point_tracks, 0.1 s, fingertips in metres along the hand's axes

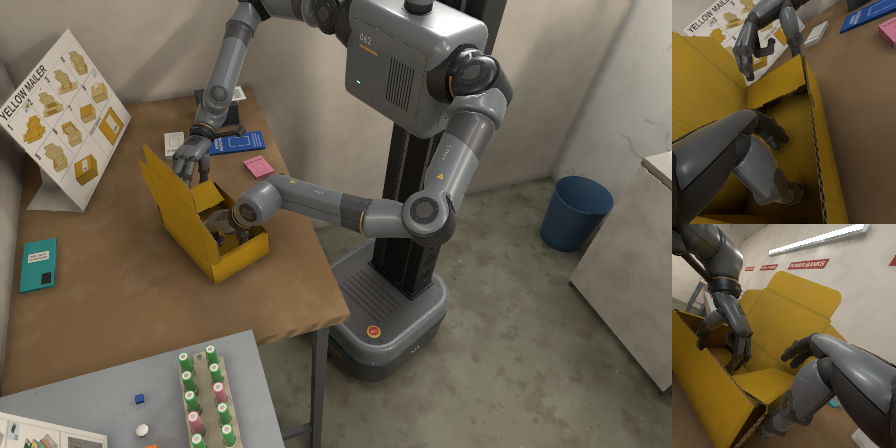R -357 -86 1251, -11 98 19, -26 15 -95, 87, tips 16 -7 123, 28 97 125, 6 97 124, -13 41 67. L -263 48 1217, -6 69 72, 92 32 -23, 61, tips 16 -6 123, 27 -84 125, 6 -84 124, -13 -40 65. Base. Camera 1743, 5 -69 -72
0: (194.4, 140.0, 1.228)
1: (202.7, 186.6, 1.302)
2: (179.8, 190.4, 1.200)
3 thumb: (0.016, -0.007, 0.123)
4 index: (0.028, 0.097, 0.125)
5 middle: (0.006, 0.097, 0.124)
6 ring: (-0.013, 0.041, 0.067)
10: (221.5, 207.5, 1.130)
11: (241.4, 248.1, 1.208)
12: (212.3, 237.1, 1.226)
13 thumb: (0.016, -0.006, 0.123)
14 index: (0.027, -0.084, 0.125)
15 middle: (0.006, -0.084, 0.124)
16 ring: (-0.013, -0.040, 0.065)
base: (0.000, 0.000, 0.000)

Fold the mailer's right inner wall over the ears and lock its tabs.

0: (192.1, 142.3, 1.214)
1: (201.4, 186.2, 1.300)
2: (181.8, 195.3, 1.196)
3 thumb: (0.019, -0.009, 0.123)
5 middle: (0.006, 0.098, 0.124)
10: (223.2, 212.3, 1.138)
11: (242.0, 251.9, 1.216)
12: (214.2, 241.1, 1.234)
13 thumb: (0.016, -0.010, 0.124)
15 middle: (0.006, -0.084, 0.125)
16 ring: (-0.013, -0.041, 0.065)
